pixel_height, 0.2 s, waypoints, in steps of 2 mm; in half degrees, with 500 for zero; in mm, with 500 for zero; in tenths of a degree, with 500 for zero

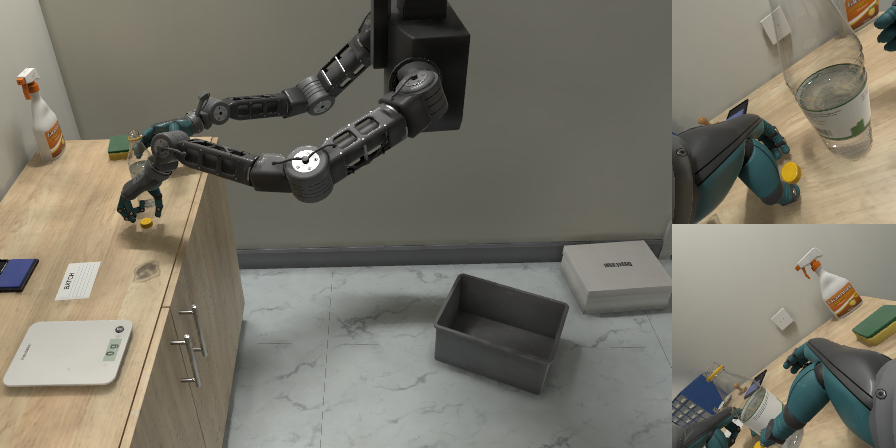R -515 892 1520, -19 20 -96, -98 -1 19, 90, tips 15 -6 124, 21 99 125, 4 99 125, -12 100 122. L -516 973 1338, 1 100 0, 99 -1 15, 46, tips 15 -16 124, 24 -77 125, 6 -77 125, -10 -41 66. Base. Camera 1804, -2 61 80, 100 3 0

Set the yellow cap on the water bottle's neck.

R153151455496501500501t500501500i500500500m500500500r500500500 L145216411500500501501t500500500i500500500m500501500r500500499
